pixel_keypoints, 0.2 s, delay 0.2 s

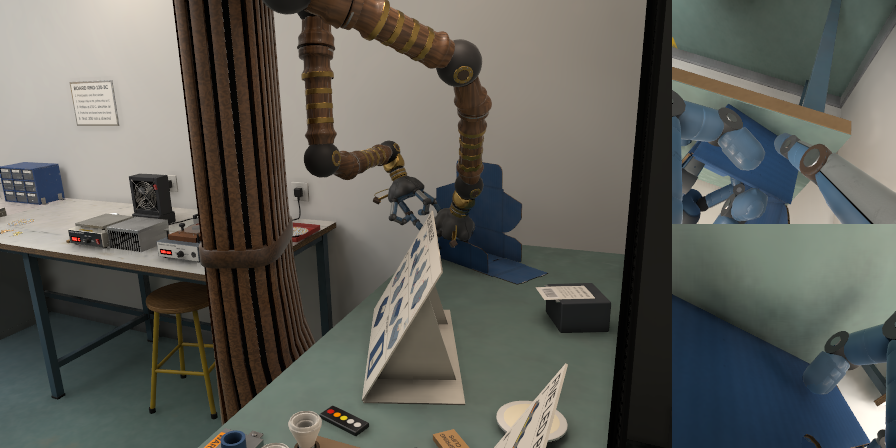R 345 95 1876, -15 74 66, -53 -62 57, 7, tips 0 8 174, 34 0 132, 0 34 132, -34 0 133. L 293 5 2019, 38 92 -13, -38 28 88, 15, tips 0 0 179, 34 0 132, 0 -35 132, -100 0 179. Base. Camera 629, -5 -96 -27

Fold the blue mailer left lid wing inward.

R615503500610549498602537502t500484509i500500500m500500500r500500501 L566448507577496505581492510t500499499i500500501m500500501r500500500 B500500500
